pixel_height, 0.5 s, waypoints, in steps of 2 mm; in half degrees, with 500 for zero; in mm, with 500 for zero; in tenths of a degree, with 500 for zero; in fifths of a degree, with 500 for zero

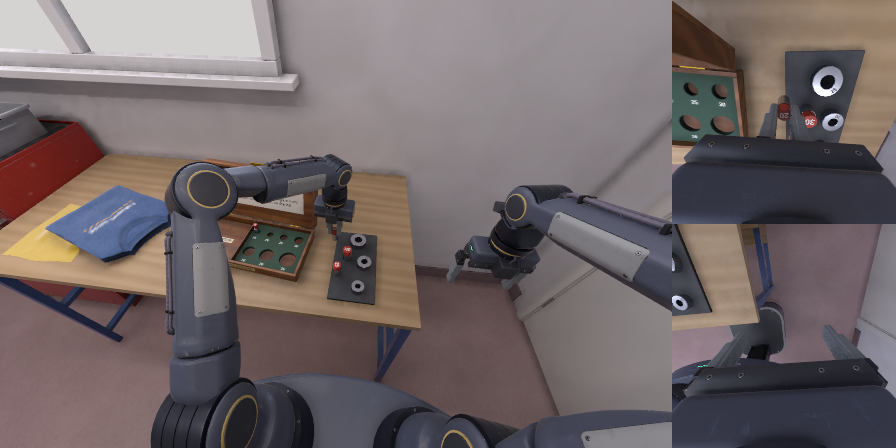R 320 489 284, 0 100 0, 99 0 -14, 110. L -5 582 514, 0 100 1, 97 1 -24, 17. Base. Head 8 47. Camera 1480, 0 73 68, 100 0 0

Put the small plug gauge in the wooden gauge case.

R477279496500500500500 L275219450500500500483 B500500500
